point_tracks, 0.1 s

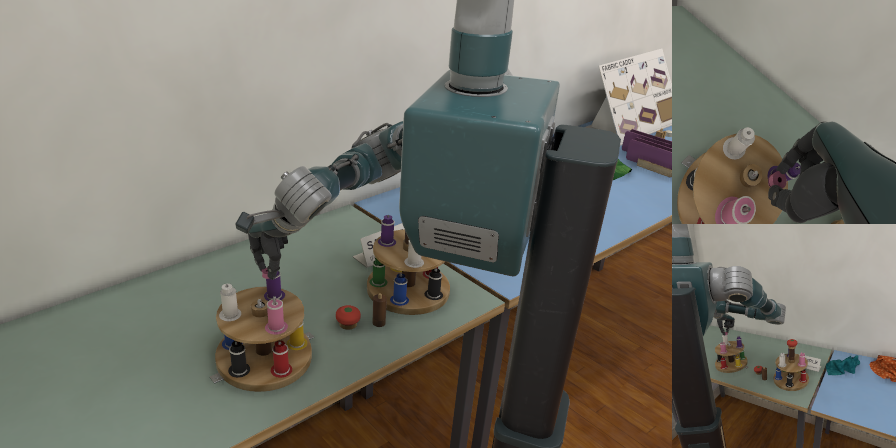R -129 85 1169, 0 87 50, -61 -39 69, 6, tips 15 33 124, 16 62 125, 7 45 63, -10 43 56, -22 42 51. Base. Camera 885, -1 -87 -50
0: (262.7, 212.2, 1.109)
1: (270.1, 271.0, 1.160)
2: (262.8, 265.0, 1.178)
3: (0.015, 0.033, 0.124)
4: (0.016, 0.062, 0.125)
5: (0.007, 0.045, 0.063)
6: (-0.010, 0.043, 0.056)
7: (-0.022, 0.042, 0.051)
base: (0.000, 0.000, 0.000)

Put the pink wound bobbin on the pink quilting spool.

0: (267.3, 223.6, 1.090)
1: (274.6, 282.4, 1.142)
2: (268.0, 277.9, 1.155)
3: (0.016, 0.043, 0.122)
4: (0.017, 0.052, 0.122)
7: (-0.021, 0.041, 0.052)
